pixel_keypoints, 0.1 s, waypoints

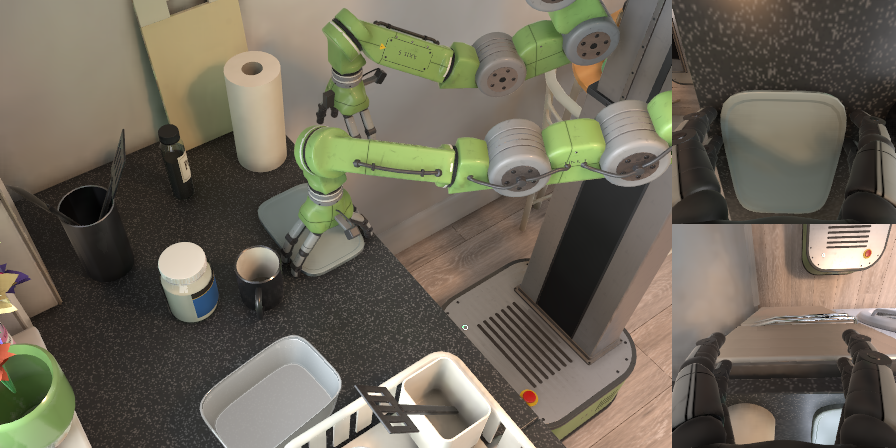R 22 -187 1487, 0 64 77, 55 64 -53, 126, tips 18 -74 147, 18 74 147, -18 74 147, -18 -74 147. L -16 43 1320, 1 63 78, -83 44 -35, 126, tips 18 81 142, 18 -81 142, -18 -81 141, -18 80 142. Camera 1056, 0 -63 -77

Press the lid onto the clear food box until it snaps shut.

R510300500491338500529397500t500500500i500500500m500500500r500500500 L490470500457559500522508500t500491503i500514505m500514506r500484506
